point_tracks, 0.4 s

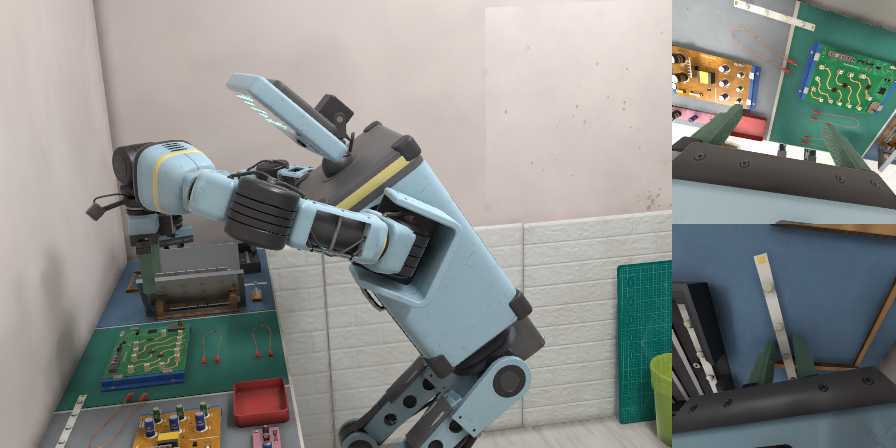R -472 125 2119, 3 95 30, -90 16 -41, 25. L -334 95 1315, 6 97 24, -15 -23 96, 110. Base. Camera 1411, -6 -97 -24
0: (170.5, 226.6, 2.083)
1: (182.0, 264.1, 2.128)
2: (166.9, 266.8, 2.110)
10: (143.9, 211.3, 1.286)
11: (155.2, 265.0, 1.377)
12: (148.2, 286.5, 1.252)
base: (0.000, 0.000, 0.000)

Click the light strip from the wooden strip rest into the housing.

0: (170.9, 229.5, 2.086)
1: (182.4, 266.9, 2.131)
2: (167.3, 269.7, 2.112)
10: (143.8, 211.3, 1.286)
11: (155.1, 265.1, 1.377)
12: (148.1, 286.5, 1.252)
